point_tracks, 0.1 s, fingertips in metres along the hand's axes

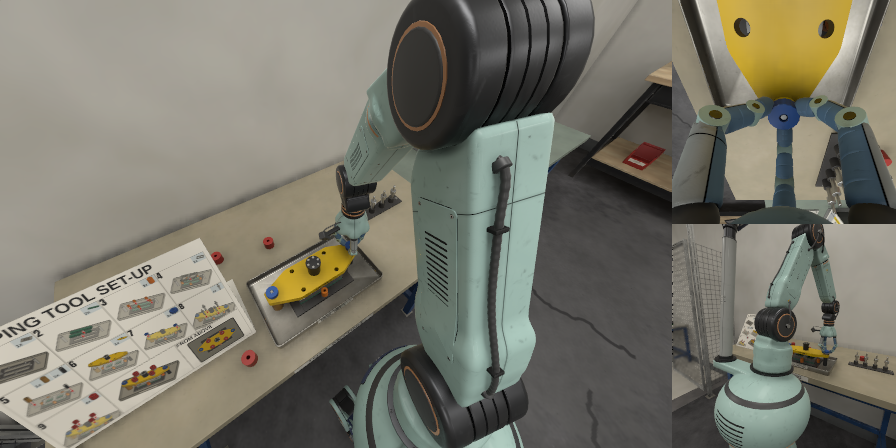R 43 63 720, 0 64 77, -10 -77 63, 24, tips 0 -20 146, 16 11 146, -18 11 146. Base. Camera 694, 0 -64 -77
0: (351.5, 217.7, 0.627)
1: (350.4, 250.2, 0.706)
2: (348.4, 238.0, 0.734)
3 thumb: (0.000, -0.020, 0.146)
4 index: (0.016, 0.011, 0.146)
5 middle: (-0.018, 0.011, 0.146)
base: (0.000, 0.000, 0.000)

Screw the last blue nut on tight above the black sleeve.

0: (351.4, 218.1, 0.626)
1: (347.6, 248.2, 0.710)
2: (350.9, 240.6, 0.728)
3 thumb: (0.000, -0.005, 0.140)
4 index: (0.001, -0.001, 0.137)
5 middle: (-0.001, -0.001, 0.136)
